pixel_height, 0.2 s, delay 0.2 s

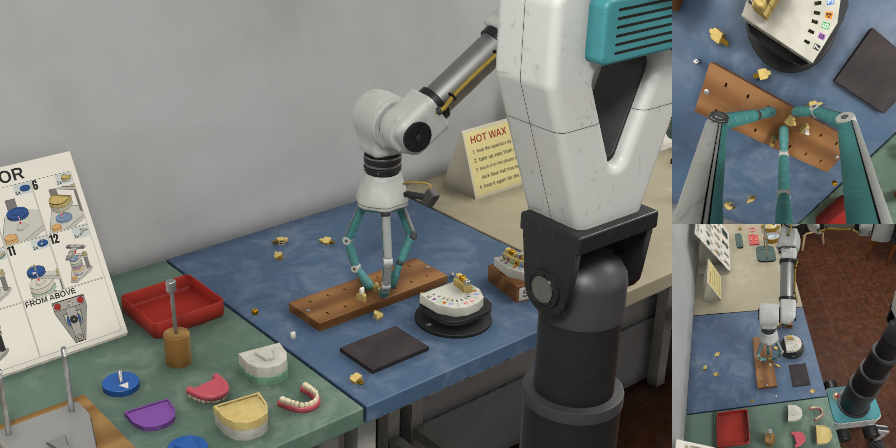R 67 839 1582, 0 100 -1, -80 0 -60, 28, tips 0 -20 200, 18 10 199, -18 10 199. Base. Camera 869, 0 42 91, 100 1 0

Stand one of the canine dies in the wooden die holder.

R381282035500500500489t500507500i495497500m505497500 B500500500
